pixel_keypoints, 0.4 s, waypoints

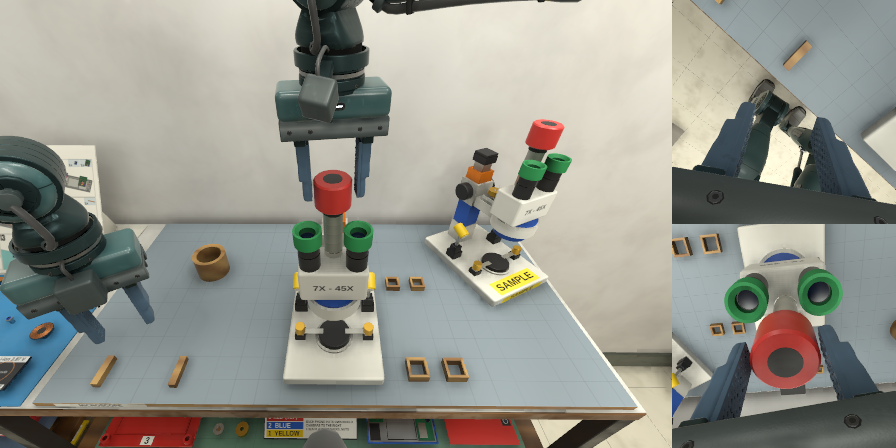R -3 -46 370, 1 77 64, -99 9 -9, 54. L -276 127 384, 0 79 61, 86 -31 40, 46. Base. Head -2 38. Camera 1336, 0 -79 -61

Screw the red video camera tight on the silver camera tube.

R496292502512425556480466444 L237543500 B500500500 E498500
